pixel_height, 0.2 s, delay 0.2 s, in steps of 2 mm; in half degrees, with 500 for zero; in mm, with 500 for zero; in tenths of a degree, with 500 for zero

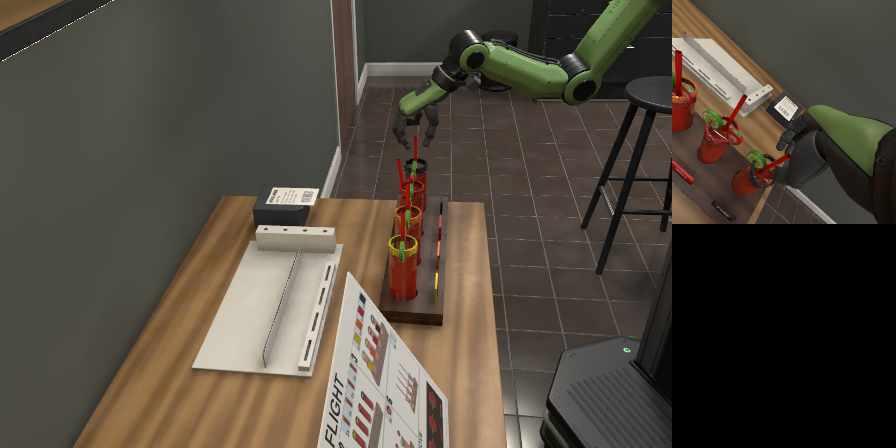R 144 599 1238, 0 100 5, -100 0 0, 26, tips 15 27 125, 24 67 125, 6 67 126, -10 40 66. Base. Camera 1644, -3 55 84, 100 6 0

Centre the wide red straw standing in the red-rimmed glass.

R416133532501500500502t500499499i500500500r500500500 B500500500
